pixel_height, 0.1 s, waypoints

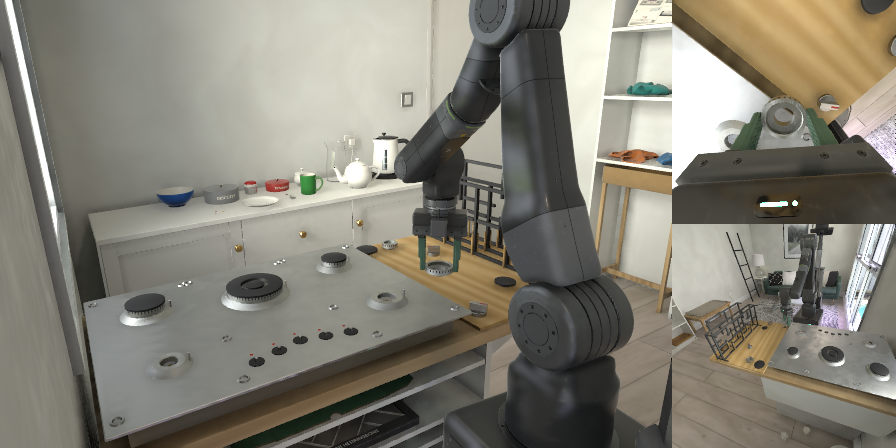R 208 411 993, 0 100 0, 96 -1 -27, 59. Base. Camera 519, -1 30 95, 100 4 0

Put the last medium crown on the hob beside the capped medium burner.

R403267112501500500489 B500500500
